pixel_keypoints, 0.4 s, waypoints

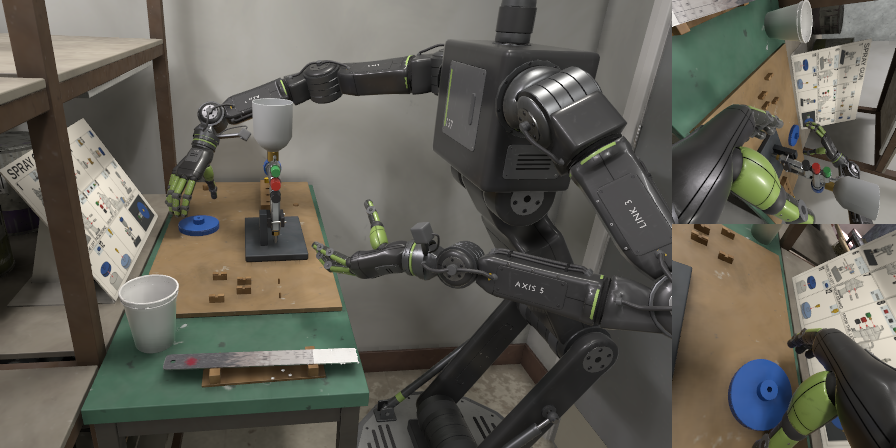R -340 -48 1222, -4 92 40, -35 36 -86, 96, tips 15 -19 119, 21 113 120, 4 114 122, -13 114 117, -27 108 99. L 14 6 882, -49 -61 63, 76 -65 -4, 96, tips 15 13 123, 21 -106 124, 4 -107 125, -13 -107 122, -28 -104 102. Base. Camera 534, 4 -92 -40

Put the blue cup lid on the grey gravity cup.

R361431514377486513351511515t500500500m500500500r500500499l499503498 L543570500531472500482534500t500500500i500499500r500501500l500500501 B500500500
